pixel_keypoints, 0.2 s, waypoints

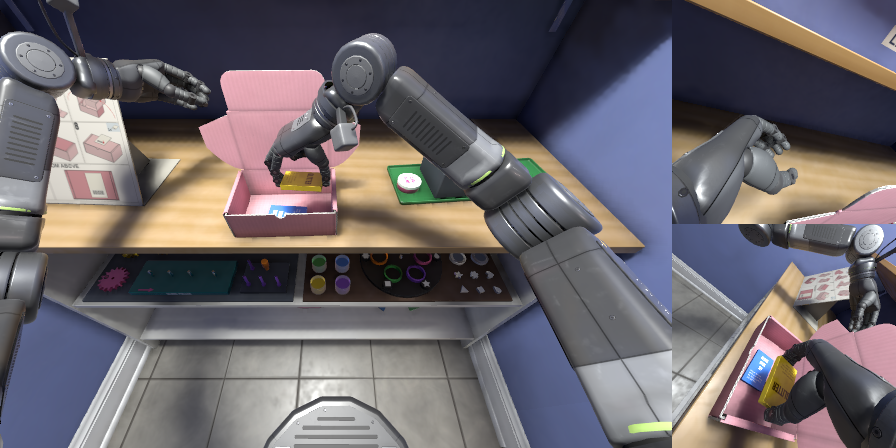R -64 -87 474, 2 53 85, -100 -7 7, 76, tips 15 3 125, 24 94 126, 6 94 126, -10 43 56, -22 42 51. L -279 -265 506, 82 21 54, 23 74 -63, 29, tips 15 -25 125, 21 -69 125, 4 -69 125, -12 -70 122, -27 -71 109. Base. Head 0 40. Camera 1266, 0 -65 -76

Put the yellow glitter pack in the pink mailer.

R435367545469443540428440534t500508500i500496501m500496500r500500500l501499501 L292260499364317496367300503t500500500i500500500m500501500r500500500l500500500 B500500500
